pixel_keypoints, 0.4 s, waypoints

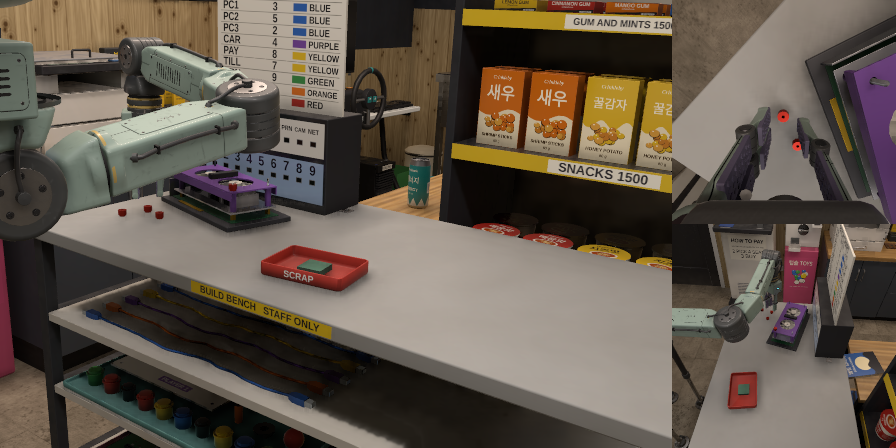R -362 -71 1421, -4 96 28, 97 -3 23, 31. Base. Camera 400, 4 -96 -29

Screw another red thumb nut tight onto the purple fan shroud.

R310371506299463506326462506 B500500500
